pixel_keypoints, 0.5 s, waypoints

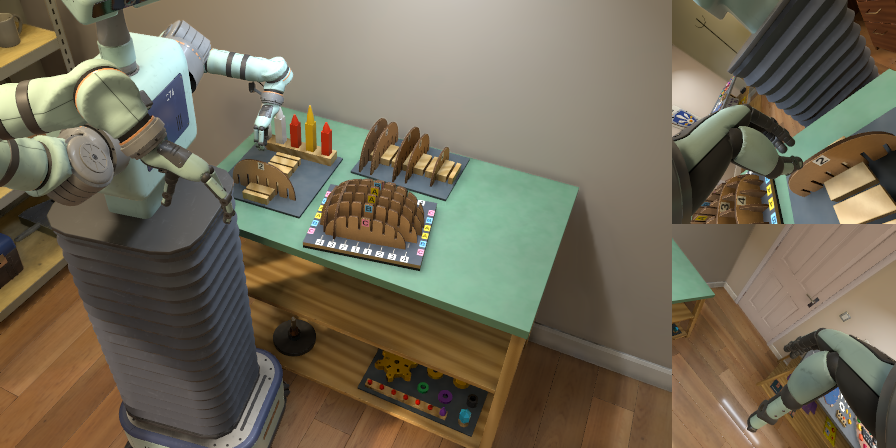R -202 -25 912, 0 75 67, 96 18 -21, 81, tips 13 -10 103, 18 89 104, 3 90 105. L -206 -225 1777, -3 81 59, 25 -57 78, 15, tips 13 -25 105, 18 -53 106, 4 -53 105. Base. Camera 1190, 0 -74 -67

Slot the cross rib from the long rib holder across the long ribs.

R348370500 L423352521427405518422412522t500500500i500500500m500500500 B500500500
